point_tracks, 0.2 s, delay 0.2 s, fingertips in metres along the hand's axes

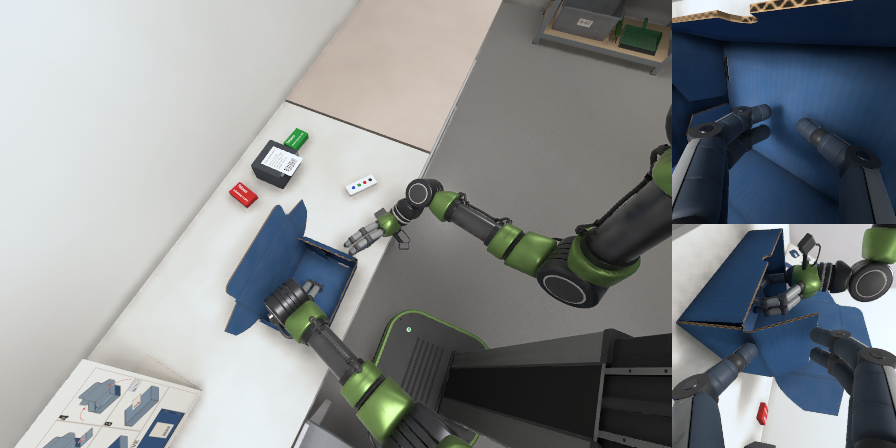R 45 67 838, -83 56 -5, -12 -26 -96, 53, tips 0 -36 145, 12 34 147, -12 34 147. L -64 200 875, 27 -11 96, -33 92 20, 25, tips 0 21 145, 12 -21 147, -12 -21 146. Base. Camera 903, -4 -42 -91
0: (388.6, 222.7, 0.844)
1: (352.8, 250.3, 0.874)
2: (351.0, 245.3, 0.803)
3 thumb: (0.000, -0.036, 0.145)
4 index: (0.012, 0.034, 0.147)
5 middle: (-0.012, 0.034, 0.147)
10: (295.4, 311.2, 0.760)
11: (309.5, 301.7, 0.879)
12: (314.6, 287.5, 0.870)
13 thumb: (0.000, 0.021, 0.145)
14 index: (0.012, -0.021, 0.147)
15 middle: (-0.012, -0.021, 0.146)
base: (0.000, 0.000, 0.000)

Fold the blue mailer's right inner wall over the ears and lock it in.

0: (387.8, 222.8, 0.857)
1: (352.4, 249.9, 0.873)
2: (351.2, 245.6, 0.822)
3 thumb: (0.000, -0.028, 0.145)
4 index: (0.012, 0.027, 0.145)
5 middle: (-0.012, 0.027, 0.145)
10: (296.7, 313.0, 0.769)
11: (308.8, 308.8, 0.892)
12: (317.6, 284.3, 0.876)
13 thumb: (0.000, 0.055, 0.147)
14 index: (0.012, -0.022, 0.147)
15 middle: (-0.012, -0.021, 0.147)
